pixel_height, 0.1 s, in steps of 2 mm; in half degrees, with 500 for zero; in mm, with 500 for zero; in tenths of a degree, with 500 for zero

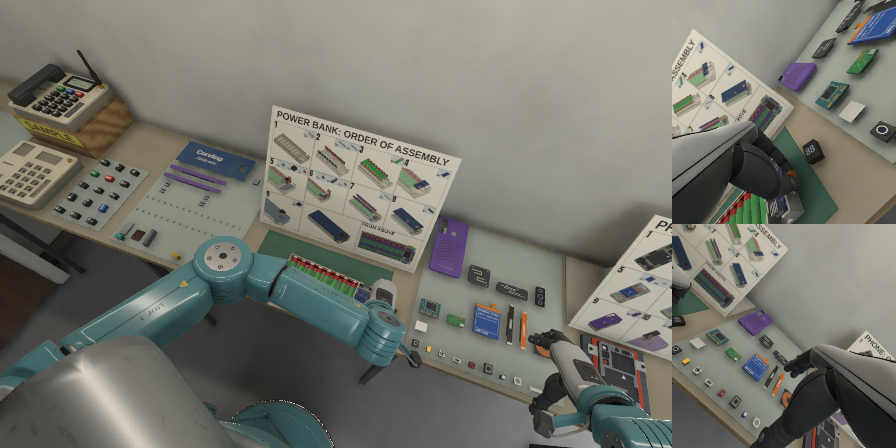R 382 613 76, 0 100 0, 33 0 94, 96, tips 15 -12 123, 21 106 124, 4 106 125. L 121 738 230, -14 99 9, -35 3 -94, 1, tips 15 -35 125, 16 -58 126, 6 -44 67. Base. Camera 1620, 4 86 52, 100 -5 0

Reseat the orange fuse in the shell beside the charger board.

R535372503t500500500 L374305446500500500499t501492498i501507498m500500500 B500500500
